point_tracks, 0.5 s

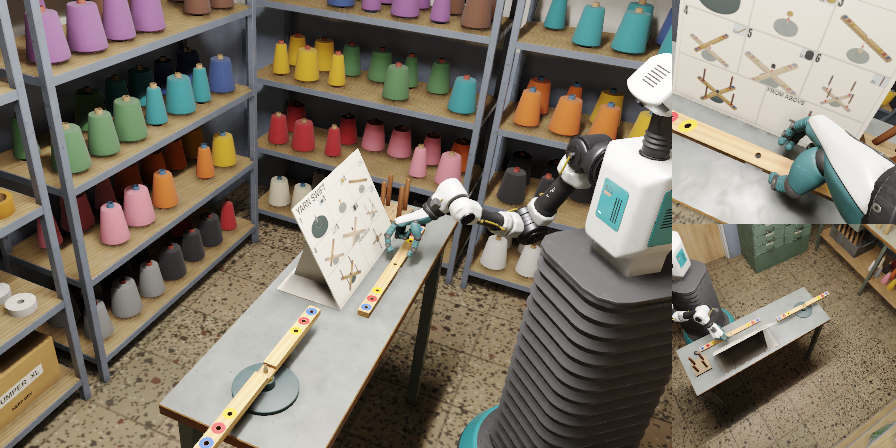R 188 77 1806, -21 96 19, -91 -26 33, 43, tips 15 18 124, 24 76 125, 6 76 125, -10 41 66, -21 39 60. Base. Camera 1044, 6 -85 -52
0: (408.7, 209.7, 1.783)
1: (409.5, 252.3, 1.796)
2: (389.3, 246.4, 1.817)
3: (0.015, 0.018, 0.124)
4: (0.024, 0.076, 0.125)
5: (0.006, 0.076, 0.125)
6: (-0.010, 0.041, 0.066)
7: (-0.021, 0.039, 0.060)
base: (0.000, 0.000, 0.000)

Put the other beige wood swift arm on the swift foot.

0: (407.2, 217.6, 1.795)
1: (408.0, 259.9, 1.807)
2: (387.9, 253.9, 1.828)
5: (0.007, 0.075, 0.125)
7: (-0.021, 0.039, 0.059)
